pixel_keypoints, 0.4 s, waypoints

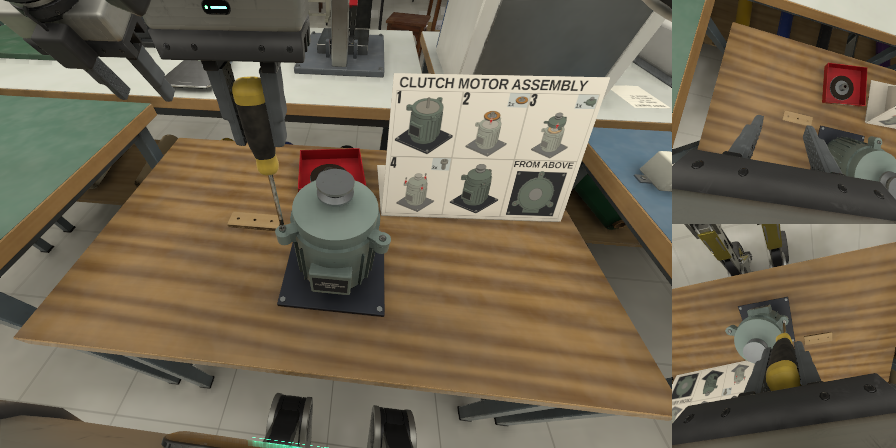R -78 -96 276, 0 63 78, -100 -4 3, 29. L -272 -189 375, 3 26 96, 100 6 -5, 56. Base. Head 6 51. Camera 490, 0 -63 -78

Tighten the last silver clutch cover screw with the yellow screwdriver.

R387143522433362532415372497 L218160500 B500500500
